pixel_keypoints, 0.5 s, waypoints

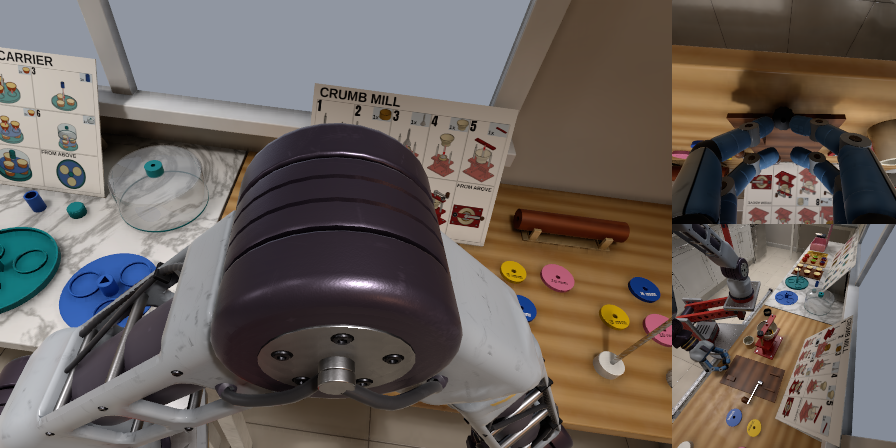R 199 241 696, -1 4 100, -100 -5 -1, 15, tips 18 -17 144, 18 14 143, -18 14 143, -18 -14 143. Base. Camera 708, 7 -66 -75

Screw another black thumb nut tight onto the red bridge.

R634740526627705521596703522t500493503i500512504m500510504r500490504 B500500500
